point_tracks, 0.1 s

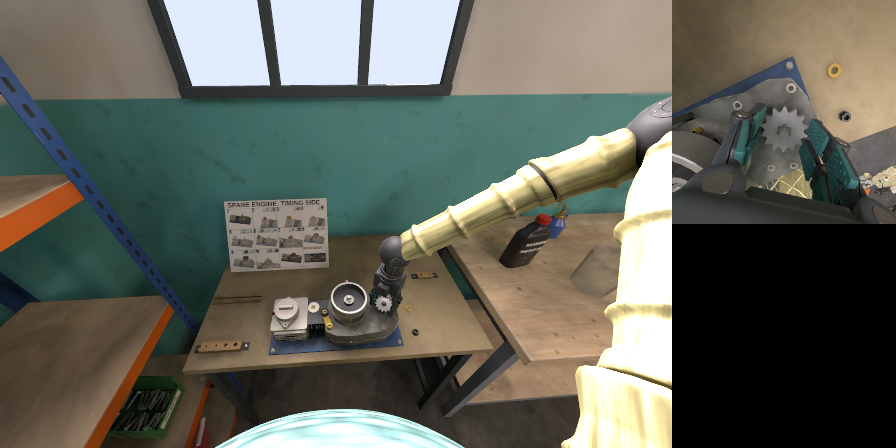R 158 257 735, 0 79 62, 80 37 -47, 55. Camera 1575, 0 -79 -61
0: (388.5, 278.0, 0.661)
1: (373.2, 295.3, 0.753)
2: (393.7, 307.5, 0.717)

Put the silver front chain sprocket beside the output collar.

0: (388.3, 278.1, 0.661)
1: (371.0, 294.2, 0.757)
2: (395.7, 308.8, 0.714)
